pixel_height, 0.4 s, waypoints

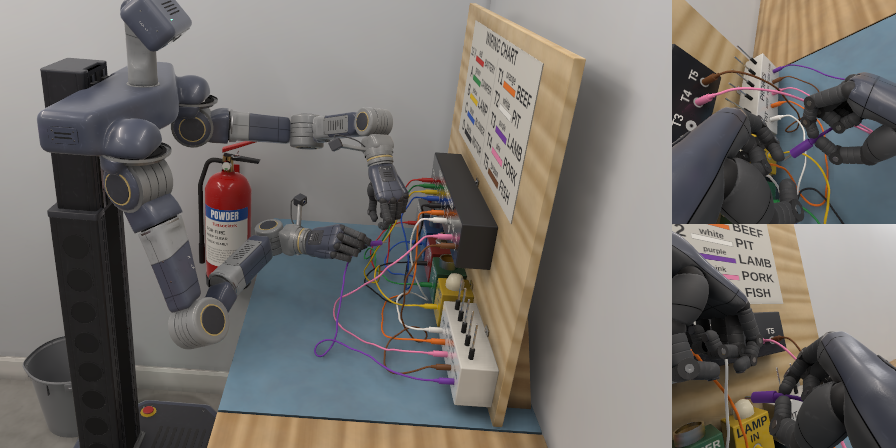R 116 611 1235, 96 28 3, 21 -64 -74, 0, tips 17 36 106, 19 52 109, 6 45 63, -10 43 56, -22 42 51. L 135 581 1281, -1 100 3, -36 -3 93, 10, tips 18 -29 106, 18 -65 108, 6 -43 74, -10 -41 64, -22 -39 58. Base. Camera 786, 3 41 91, 100 -7 0

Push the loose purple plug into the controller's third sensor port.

R388232225497523499501t503518489i504483487m500500500r500500500l501500500 L379190261500500500501t500501500i500500500m500500500r500501502l501500502 B500500500
